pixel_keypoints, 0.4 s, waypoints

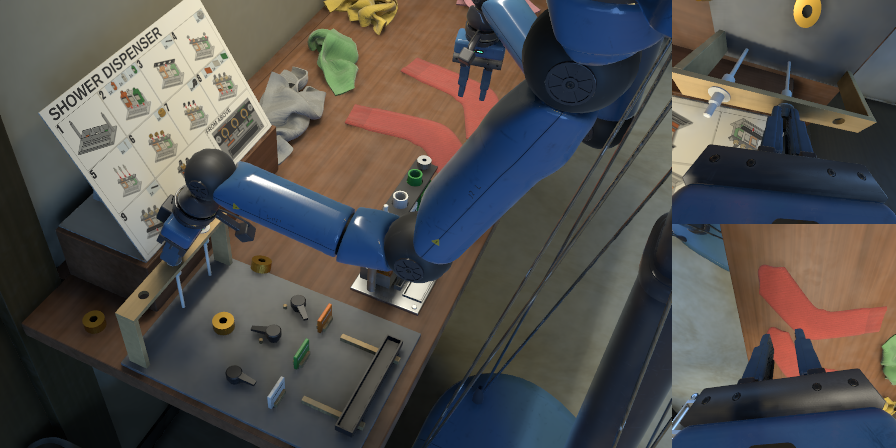R 276 -269 1573, -2 70 72, -96 -22 19, 32. L -270 47 1294, -40 53 75, -36 66 -66, 11. Base. Camera 1910, 1 -71 -71

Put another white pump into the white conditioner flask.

R644223500647303500622296500 L347377416325454425331441420 B500500500
